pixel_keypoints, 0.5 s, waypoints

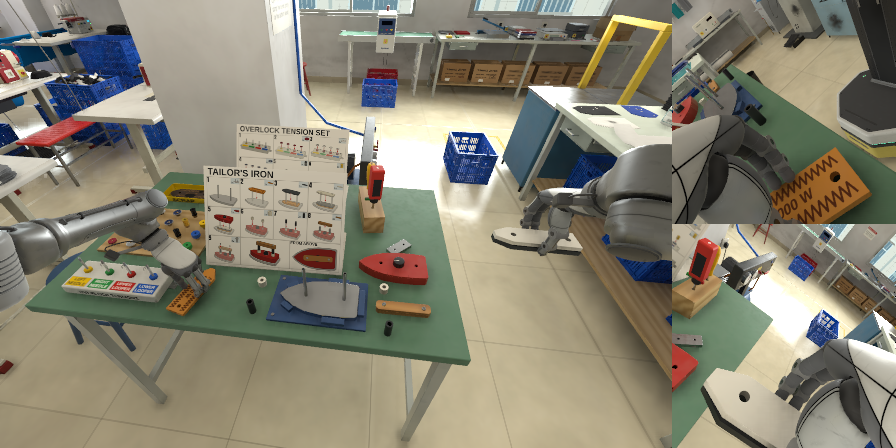R 405 29 598, 0 76 65, 14 -64 76, 44, tips 14 21 134, 27 81 135, 7 81 136, -11 46 60. L -401 176 815, 1 76 65, -94 -22 26, 38, tips 15 -26 135, 26 -79 135, 7 -82 136, -12 -47 60. Base. Head 8 40. Camera 693, 0 -76 -65

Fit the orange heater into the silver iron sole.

R729445497703531506694507488t501531491i498485497m499485495r500500500 L378511417381565410399561440t504466488i499514497m499517495r500500500 B500500500
